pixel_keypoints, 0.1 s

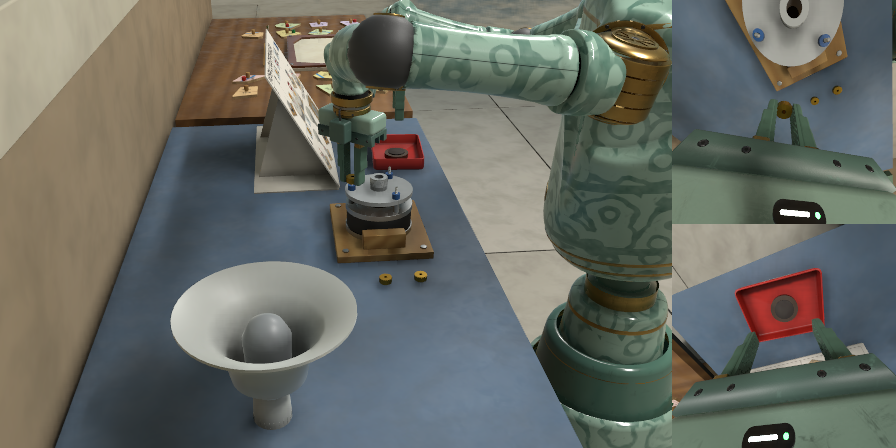R 147 -273 1686, 1 88 48, -1 48 -88, 75. L 29 -85 1250, 2 88 48, 81 27 -52, 19. Base. Camera 688, -1 -88 -47

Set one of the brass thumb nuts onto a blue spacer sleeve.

R562253500559318500562338500 L516317545522411549511408538 B500500500
